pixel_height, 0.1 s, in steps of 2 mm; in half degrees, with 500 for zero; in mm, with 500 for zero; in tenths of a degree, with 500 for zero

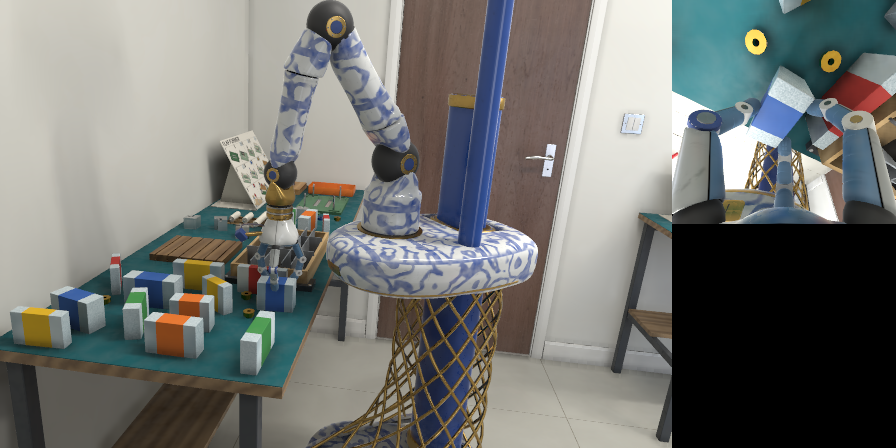R -112 471 1127, 0 100 -1, 8 1 100, 57, tips 0 -38 147, 31 19 147, -30 19 147. Base. Camera 1342, 1 28 96, 100 -5 0

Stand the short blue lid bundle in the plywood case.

R277275438500500500482t500507497i490493496m509493496 B500500500
